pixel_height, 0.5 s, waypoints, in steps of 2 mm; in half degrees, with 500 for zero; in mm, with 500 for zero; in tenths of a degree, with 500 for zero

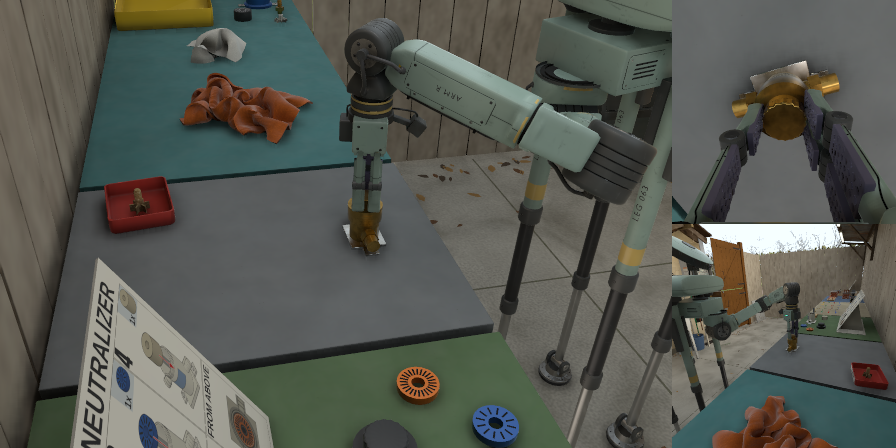R 59 548 923, -1 100 0, -7 0 -100, 34. Base. Camera 1484, 1 55 83, 100 -2 0

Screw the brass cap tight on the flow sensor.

R365192468500501500529 B500500500
